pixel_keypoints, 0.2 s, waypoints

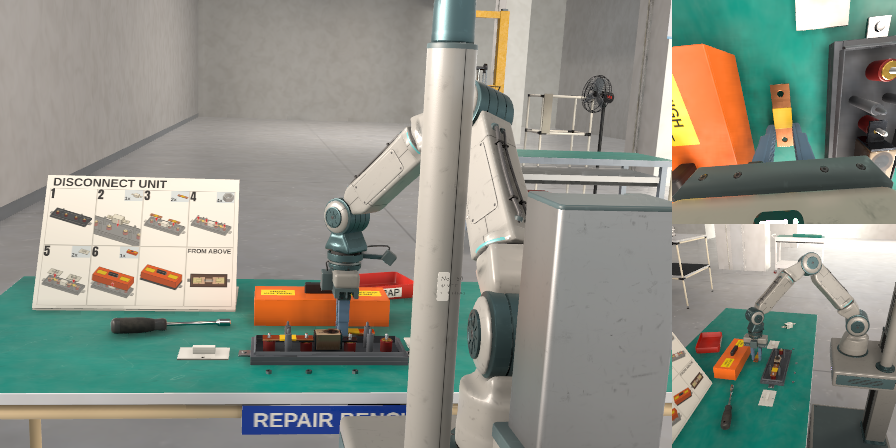R 12 203 1484, -4 98 18, 9 18 -98, 23. Base. Camera 1339, 4 -98 -18

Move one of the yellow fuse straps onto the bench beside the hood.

R508565500505651492506656508 B500500500
